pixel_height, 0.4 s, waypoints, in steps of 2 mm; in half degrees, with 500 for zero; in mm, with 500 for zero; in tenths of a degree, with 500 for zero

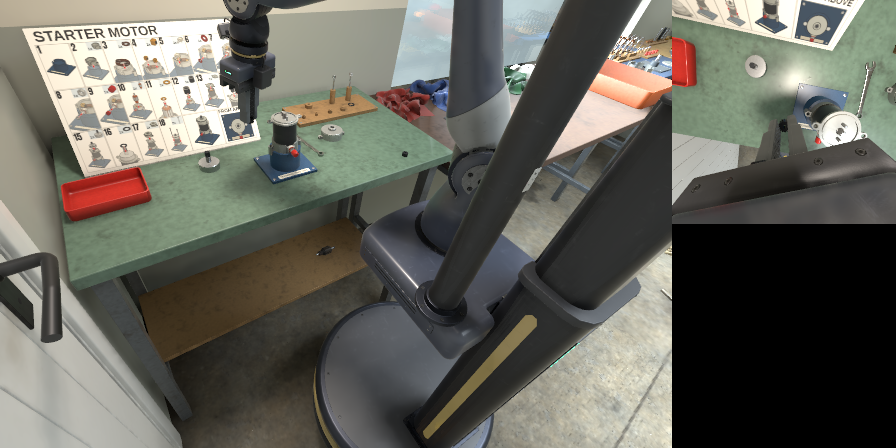R -157 347 689, -10 99 6, 49 0 87, 13. Base. Camera 1353, 6 69 72, 100 -9 0

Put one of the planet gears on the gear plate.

R279096514500525500496
